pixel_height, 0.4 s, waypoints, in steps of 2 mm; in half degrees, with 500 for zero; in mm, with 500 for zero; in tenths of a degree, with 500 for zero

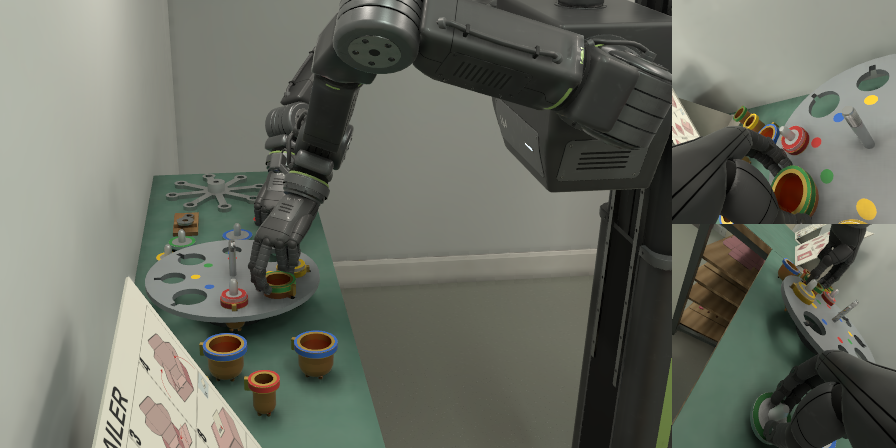R -82 616 1365, 0 100 0, -22 0 -98, 14, tips 13 26 104, 20 53 105, 5 53 105, -9 34 56, -18 33 50. L -79 556 1113, 0 100 0, 57 0 82, 44, tips 13 -12 104, 20 -67 106, 5 -68 105, -9 -36 47, -18 -35 43. Base. Camera 1419, 0 39 92, 100 -1 0

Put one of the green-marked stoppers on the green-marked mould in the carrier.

R284241401500500500488t500506501i500492500m500494500r500500500l500500500 L276283426500500500502t500501500i500499500m500498500r500500500l501501501 B500500500
